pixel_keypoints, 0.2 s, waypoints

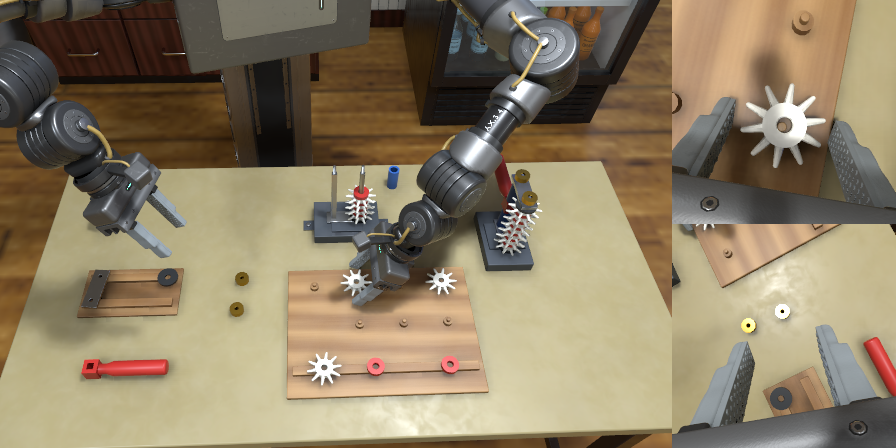R -250 16 827, 47 61 63, -22 78 -59, 47. L 42 107 1031, -51 54 67, -5 -80 60, 70. Base. Camera 1672, 2 -60 -80

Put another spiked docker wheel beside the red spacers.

R275436500 L559535500520568489522601512 B500500500
